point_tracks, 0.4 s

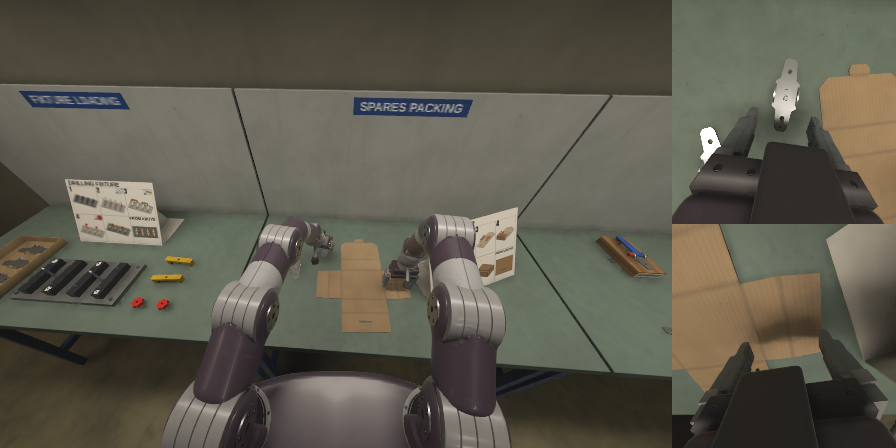R 245 238 897, -7 72 69, 100 5 4, 94. L -57 96 1003, 14 29 95, 96 19 -20, 71. Base. Camera 1696, 0 -72 -70
0: (404.6, 264.9, 0.814)
1: (382.0, 281.8, 0.895)
2: (410.1, 283.1, 0.899)
10: (316.5, 238.3, 0.889)
11: (332.0, 246.6, 0.994)
12: (312.7, 242.4, 1.012)
base: (0.000, 0.000, 0.000)

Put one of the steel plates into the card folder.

0: (405.7, 265.1, 0.821)
1: (383.2, 281.9, 0.902)
2: (411.0, 283.2, 0.907)
10: (317.3, 237.5, 0.901)
11: (332.6, 245.7, 1.005)
12: (313.5, 241.6, 1.023)
